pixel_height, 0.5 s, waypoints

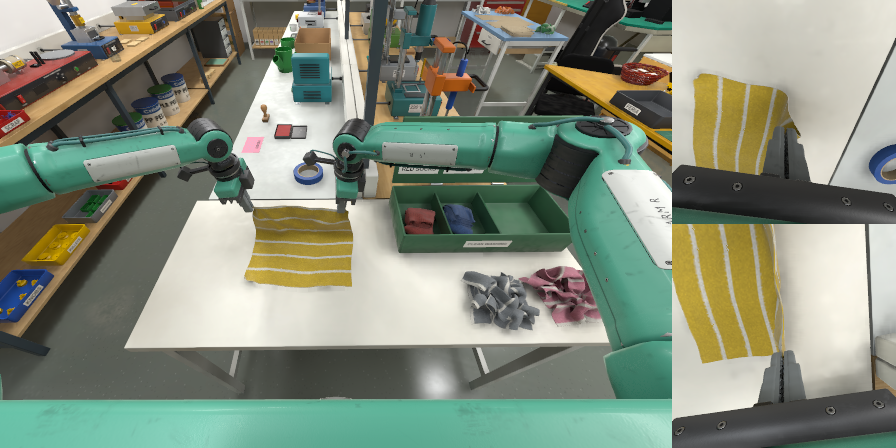R 14 494 491, -11 99 6, 0 -6 100, 2. L -236 491 490, 10 99 7, -1 -7 100, 2. Base. Head 0 49. Camera 632, 0 75 66, 100 0 0

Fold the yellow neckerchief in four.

R340219133514500499503 L244218135513500502498 B500500500
